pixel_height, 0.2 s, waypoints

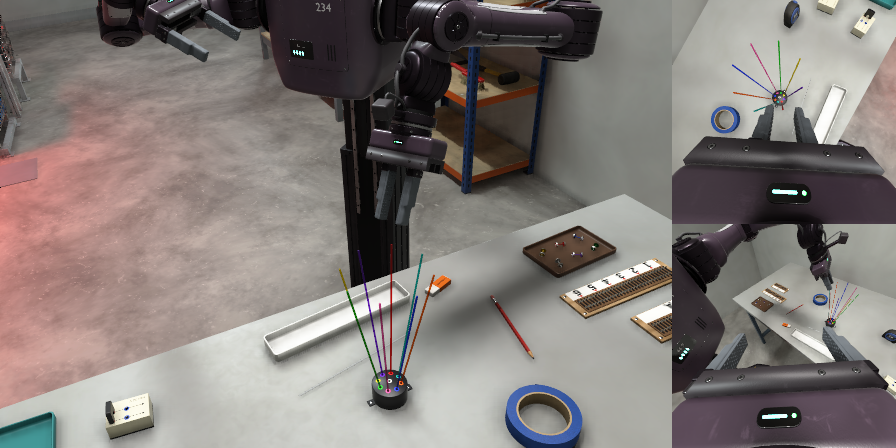R -237 295 1067, 82 48 -29, -34 2 -94, 110. L 51 479 743, -26 86 -44, -74 11 66, 29. Camera 793, -4 55 83, 100 7 0

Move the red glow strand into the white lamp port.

R217042498500500500500 L390226293500500500497
